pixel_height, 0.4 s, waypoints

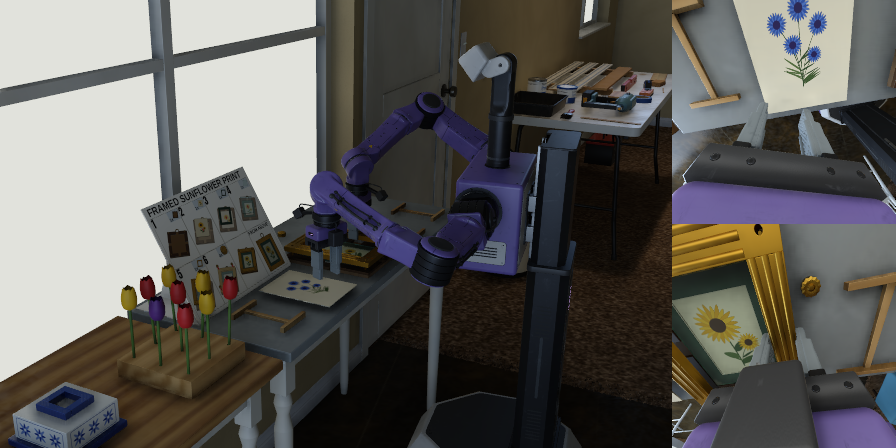R 64 836 2272, 0 100 1, 47 -1 88, 34. L -20 791 1878, 0 100 0, 76 0 64, 45. Base. Camera 881, 0 34 94, 100 0 0

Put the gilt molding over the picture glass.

R356235035499501500467 L326270091500501500500
